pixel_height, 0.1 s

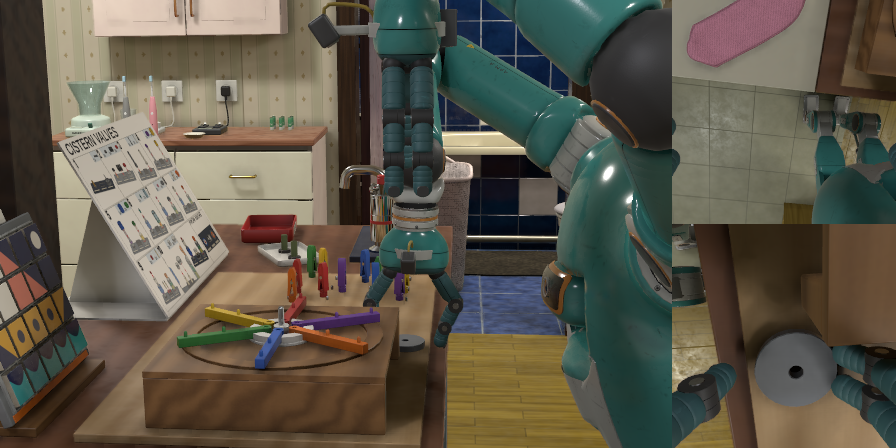R 93 438 1368, -3 100 1, -99 -3 12, 59, tips 0 -39 146, 12 38 147, -12 38 147. L 60 142 926, 0 100 0, 5 0 100, 126, tips 0 75 145, 12 -74 147, -12 -74 147. Base. Camera 466, 0 20 98, 100 2 0

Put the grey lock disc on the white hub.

R416336025500499503500t500500500i500500500m500500500 L407163324
